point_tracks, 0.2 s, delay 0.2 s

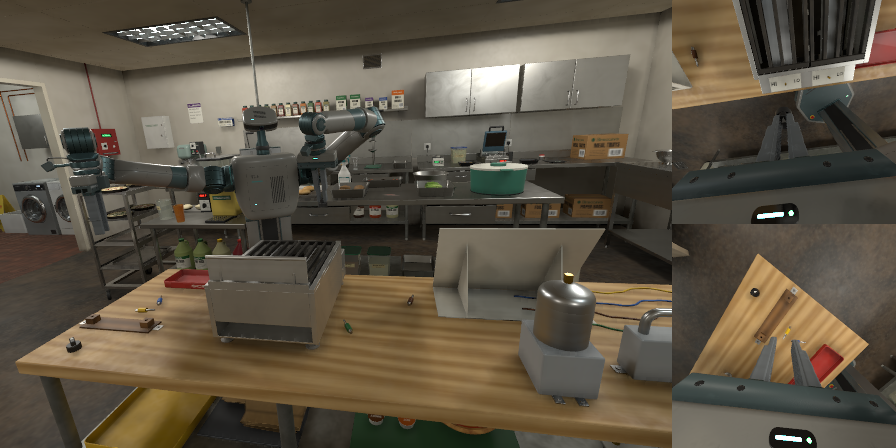R -707 15 990, 5 96 27, -29 -25 93, 28. L -49 -94 1171, 10 88 47, -98 0 20, 11. Base. Camera 553, -6 -96 -27
0: (90.7, 188.6, 0.957)
1: (97.8, 230.1, 0.968)
2: (103.6, 225.9, 1.012)
10: (317.1, 164.4, 1.115)
11: (317.1, 196.7, 1.174)
12: (325.4, 196.6, 1.168)
base: (0.000, 0.000, 0.000)

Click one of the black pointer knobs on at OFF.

0: (90.6, 188.7, 0.957)
1: (97.6, 230.1, 0.967)
2: (103.5, 226.0, 1.011)
10: (315.9, 190.7, 1.132)
11: (317.3, 221.3, 1.190)
12: (322.7, 221.3, 1.186)
